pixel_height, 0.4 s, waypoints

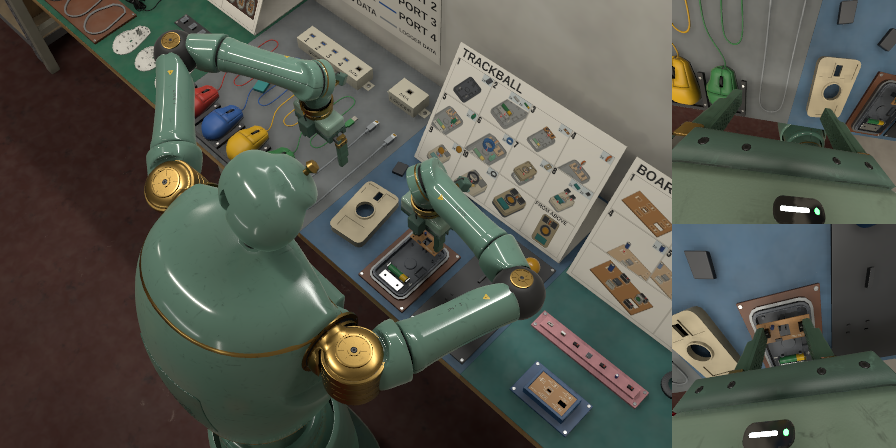R 56 1488 889, 0 100 0, 68 0 -73, 51. L -156 1398 1082, 1 100 0, 67 -1 -74, 110. Base. Camera 1551, -8 84 53, 100 9 0

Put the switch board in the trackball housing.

R426238057500500500490 L324144154 B500500500
